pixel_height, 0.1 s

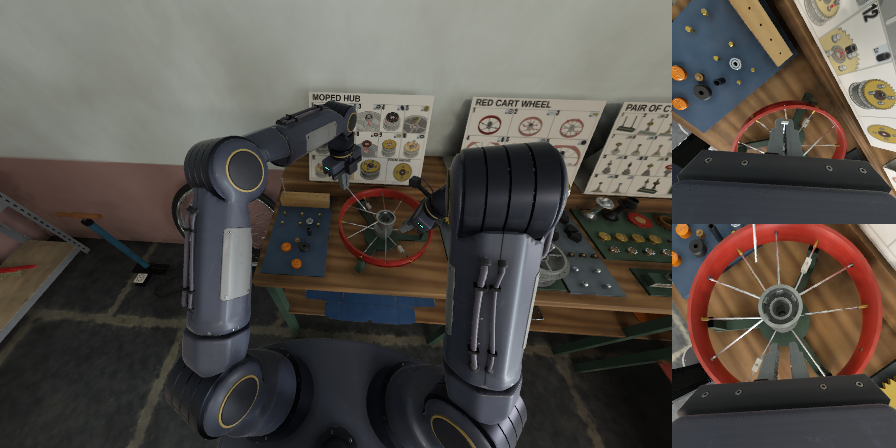R 212 575 439, -35 91 23, 57 1 82, 15. L 27 505 553, 10 99 7, 72 -12 68, 2. Base. Head 5 52. Camera 678, 0 79 61, 100 0 0

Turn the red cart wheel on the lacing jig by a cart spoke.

R401227093500501500500 L351187163487490493498 B500500500
